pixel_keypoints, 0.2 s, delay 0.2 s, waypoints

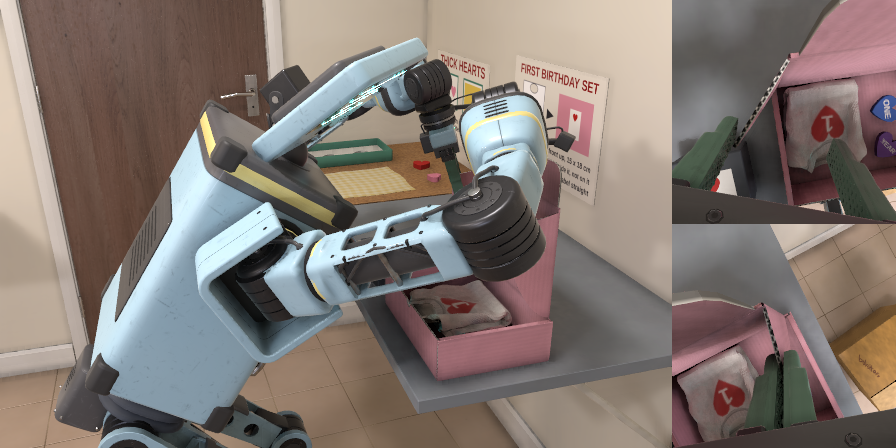R 318 7 1074, 33 88 34, -1 36 -93, 2. L 243 -85 1309, 33 89 32, -13 38 -92, 74. Base. Camera 672, -4 -93 -37

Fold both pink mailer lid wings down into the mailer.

R674405500689500502694509498 L605352499622446502619426498 B500500500
